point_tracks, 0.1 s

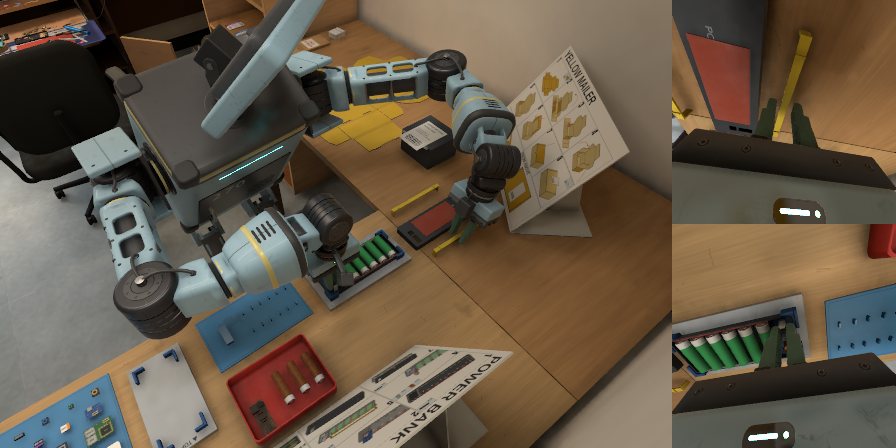R -7 124 886, 4 64 77, -82 46 -34, 8. L 292 23 975, -17 73 67, 57 62 -54, 22. Base. Camera 802, -4 -64 -77
0: (328.9, 247.5, 0.794)
1: (337.1, 277.2, 0.891)
2: (326.2, 283.9, 0.881)
10: (478.4, 193.7, 0.895)
11: (464.5, 238.6, 0.963)
12: (451.6, 227.3, 0.986)
base: (0.000, 0.000, 0.000)

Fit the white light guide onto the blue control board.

0: (328.9, 247.8, 0.795)
1: (339.8, 275.8, 0.894)
2: (323.4, 285.8, 0.880)
10: (478.8, 193.8, 0.895)
11: (462.2, 236.6, 0.967)
12: (453.9, 229.2, 0.982)
